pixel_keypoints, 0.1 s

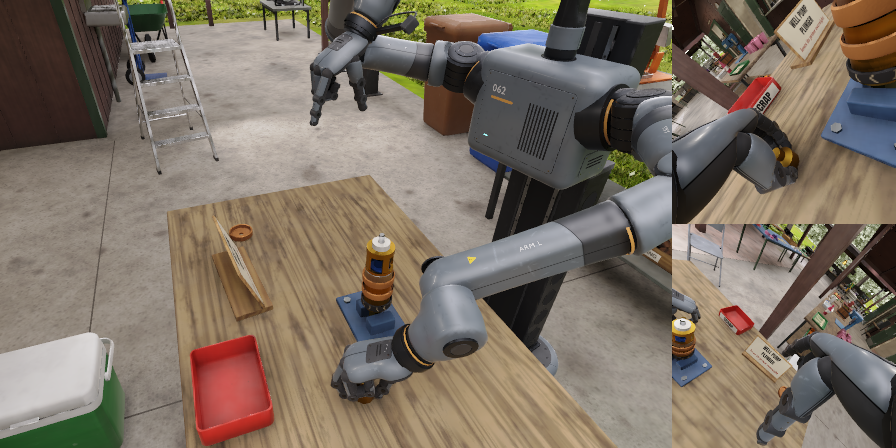R 2 -216 798, -1 82 58, -84 31 -45, 71, tips 17 -13 122, 29 105 124, 6 44 75, -13 40 67. L 48 266 674, -1 81 58, 99 10 -12, 24, tips 17 -27 123, 25 -68 125, 6 -66 125, -14 -43 57. Base. Camera 625, 1 -82 -58

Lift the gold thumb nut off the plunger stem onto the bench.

R501230500518324498481337501t500500500i500500500m500499500r500500500 L533673502544748501514741502t500502500i500498500m500498500r500500500 B500500500
